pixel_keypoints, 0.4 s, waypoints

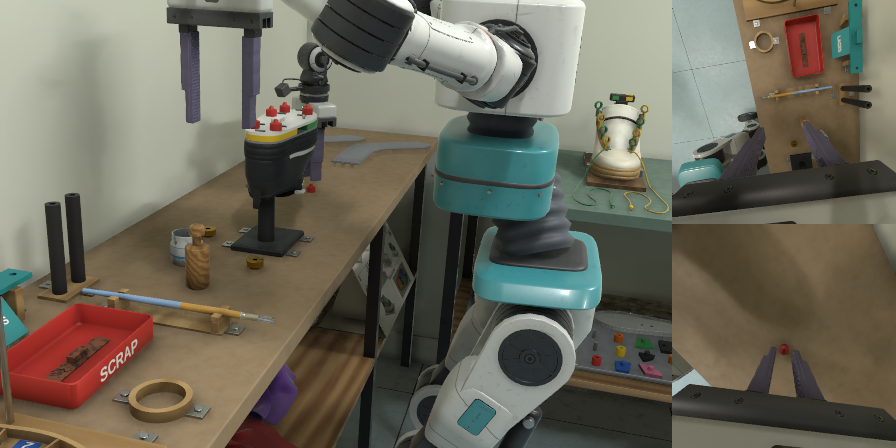R -55 -115 1697, -4 95 32, -49 -30 82, 29. L -155 -145 1004, -4 94 33, -96 -13 25, 70. Base. Camera 485, 4 -95 -32

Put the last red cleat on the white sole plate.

R476360504480441504470433504 L384201500 B500500500
